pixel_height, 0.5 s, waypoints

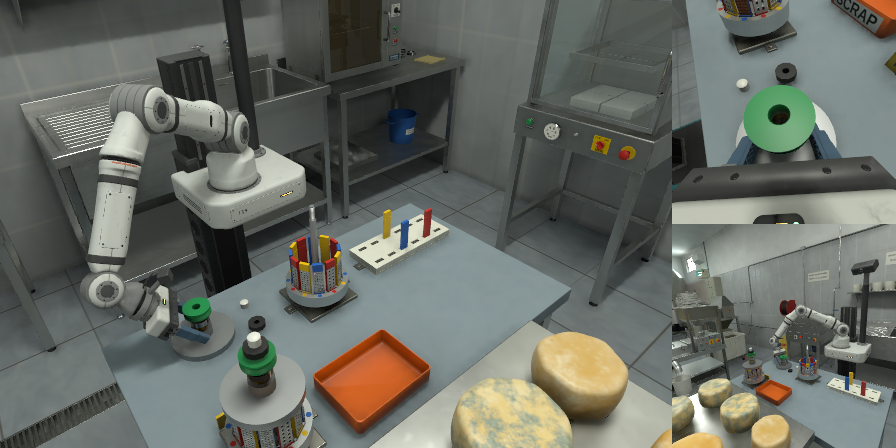R -323 744 754, 67 70 22, 31 0 -95, 60. Base. Camera 777, -2 54 84, 100 4 0

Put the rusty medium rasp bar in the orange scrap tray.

R168313088499501502500 B500500500
